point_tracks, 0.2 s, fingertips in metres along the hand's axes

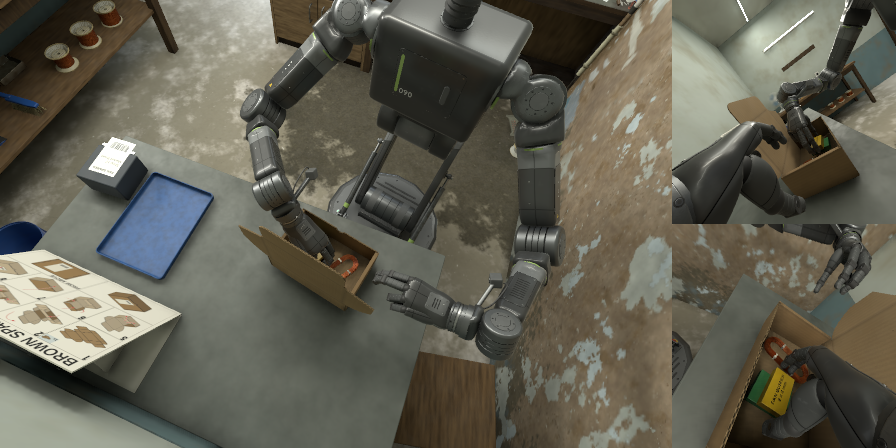R -55 63 914, -4 41 91, 75 62 -25, 78, tips 15 0 125, 24 93 126, 6 93 125, -10 40 66, -22 39 60. L 128 144 771, -52 7 85, 72 57 39, 80, tips 15 1 124, 24 -94 125, 6 -94 125, -10 -40 66, -21 -39 59. Base. Camera 900, 4 -41 -91
0: (312.9, 229.0, 0.805)
1: (300.3, 235.2, 0.927)
2: (327.7, 259.1, 0.902)
3 thumb: (0.015, 0.000, 0.125)
4 index: (0.024, 0.093, 0.126)
5 middle: (0.006, 0.093, 0.125)
6 ring: (-0.010, 0.040, 0.066)
7 little: (-0.022, 0.039, 0.060)
10: (434.3, 293.8, 0.668)
11: (407.4, 299.2, 0.790)
12: (377.6, 276.5, 0.751)
13 thumb: (0.015, 0.001, 0.124)
14 index: (0.024, -0.094, 0.125)
15 middle: (0.006, -0.094, 0.125)
16 ring: (-0.010, -0.040, 0.066)
17 little: (-0.021, -0.039, 0.059)
base: (0.000, 0.000, 0.000)

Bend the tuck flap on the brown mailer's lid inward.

0: (312.5, 225.7, 0.788)
1: (299.7, 232.4, 0.909)
2: (327.7, 256.8, 0.885)
3 thumb: (0.015, -0.001, 0.125)
4 index: (0.024, 0.094, 0.126)
5 middle: (0.006, 0.094, 0.125)
7 little: (-0.021, 0.039, 0.060)
10: (438.0, 291.2, 0.651)
11: (409.8, 297.2, 0.772)
12: (379.6, 274.0, 0.733)
16 ring: (-0.010, -0.040, 0.065)
